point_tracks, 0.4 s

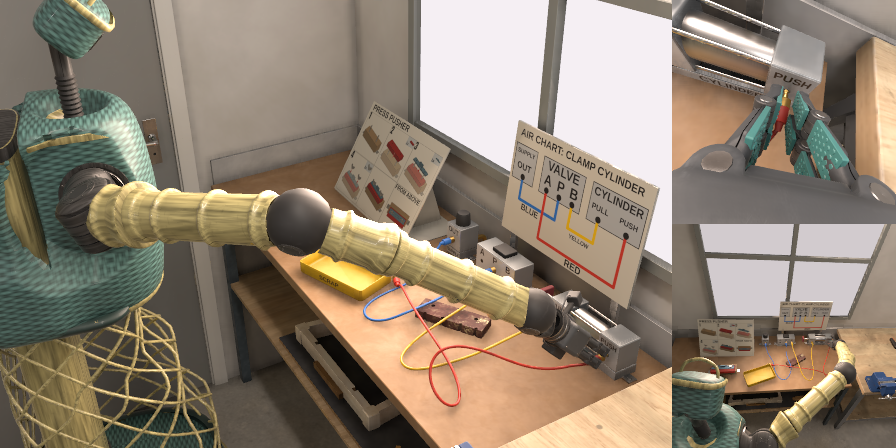R 529 264 1585, 69 43 58, 46 37 -81, 15. Camera 1109, -5 -87 -49
0: (561.8, 331.0, 1.515)
1: (585.7, 347.0, 1.599)
2: (598.1, 355.6, 1.571)

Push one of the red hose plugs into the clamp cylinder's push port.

0: (560.7, 332.7, 1.519)
1: (589.9, 347.6, 1.596)
2: (597.0, 352.6, 1.579)
